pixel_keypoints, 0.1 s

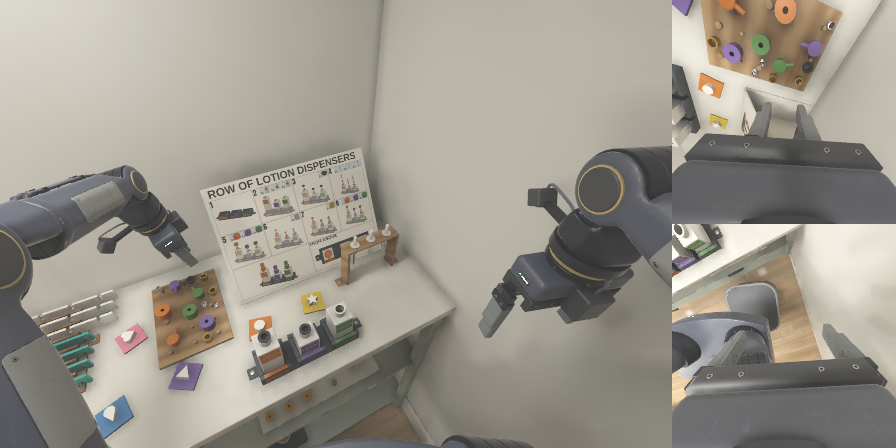R 261 130 422, 0 72 69, 99 -12 12, 110. L -344 73 722, 17 61 78, -64 -53 56, 35. Base. Camera 697, 0 -72 -69

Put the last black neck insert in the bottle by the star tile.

R737557500 L313506536337538532351553544 B500500500
